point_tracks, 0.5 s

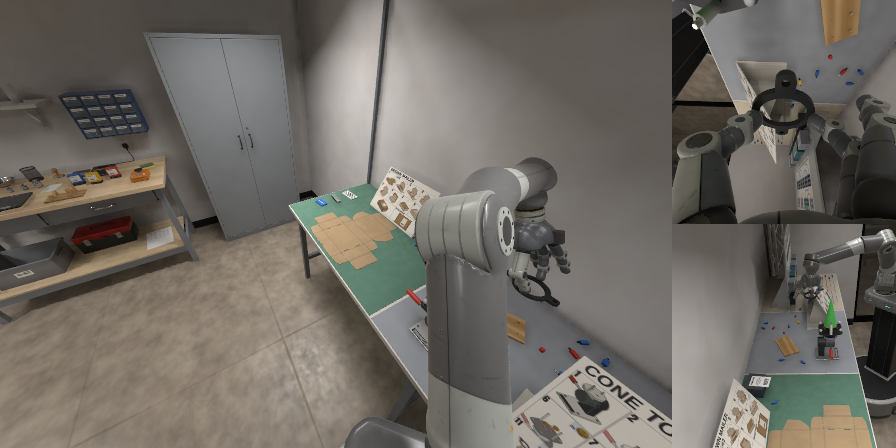R 536 152 612, 26 94 24, 86 -33 38, 58, tips 0 -39 175, 30 97 176, 0 42 178, -30 100 174. Base. Camera 904, 0 -79 -62
0: (529.5, 238.1, 0.583)
1: (523.8, 284.8, 0.598)
2: (539.1, 272.6, 0.627)
3: (0.000, -0.039, 0.175)
4: (0.030, 0.097, 0.176)
5: (0.000, 0.042, 0.178)
6: (-0.030, 0.100, 0.174)
base: (0.000, 0.000, 0.000)

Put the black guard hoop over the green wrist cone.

0: (489.9, 209.8, 0.575)
1: (486.8, 256.9, 0.591)
2: (500.8, 248.1, 0.615)
3: (0.000, -0.014, 0.167)
5: (0.000, 0.001, 0.164)
6: (-0.030, 0.100, 0.175)
